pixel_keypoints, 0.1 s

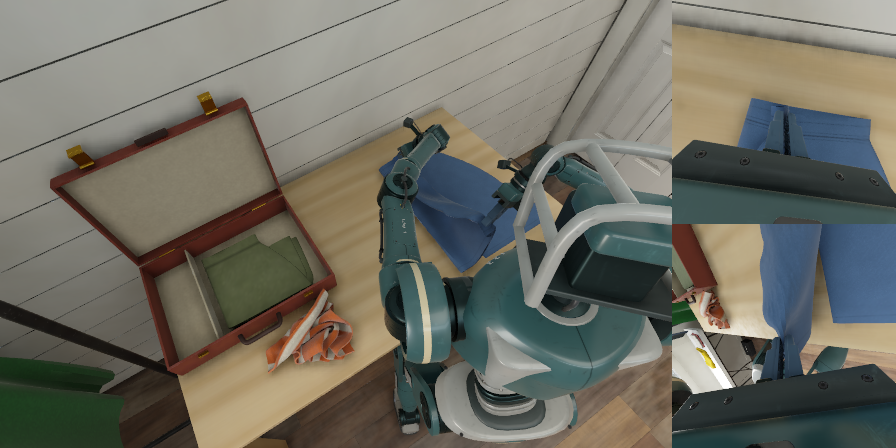R 417 -8 953, -43 70 58, 76 -6 64, 4. L 235 -243 1233, -31 8 95, 87 -38 31, 4. Base. Camera 1006, -9 -54 -84

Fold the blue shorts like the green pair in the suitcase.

R682445500647495497653494503 L583382500567396499563397501 B513472500
